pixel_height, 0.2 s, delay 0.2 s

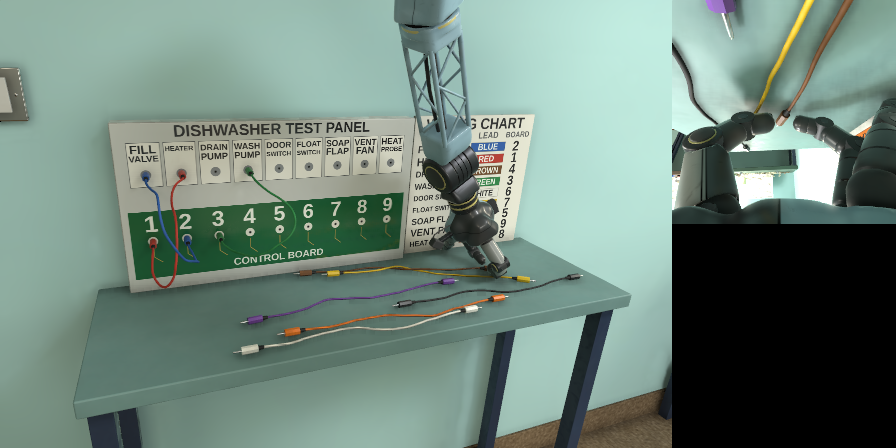R 357 437 960, 45 86 21, -31 -7 95, 22, tips 0 -24 158, 30 123 158, 0 22 160, -30 125 157. Camera 450, 1 34 94, 100 -3 0

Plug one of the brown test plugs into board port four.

R486270001500500499488t500506500i500501499m500494500r500500500
